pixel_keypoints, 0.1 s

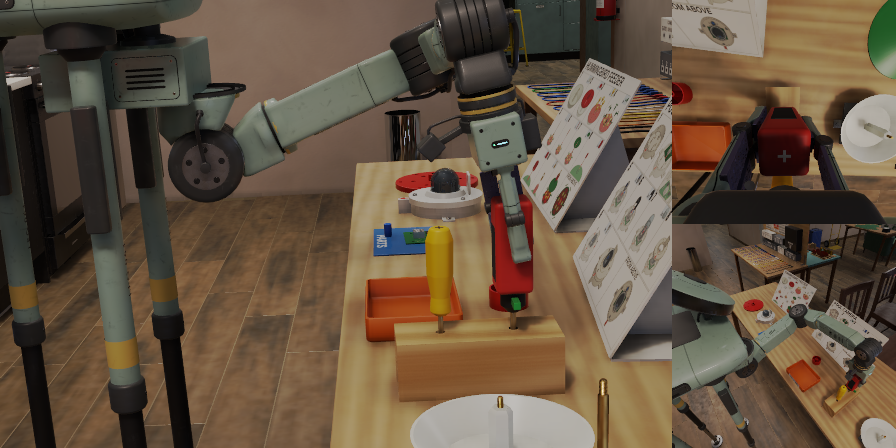R 203 17 1105, 23 94 24, -1 25 -97, 43. Base. Camera 1291, -6 -96 -26

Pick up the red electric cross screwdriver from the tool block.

R657370500674512494681530507 B500500500
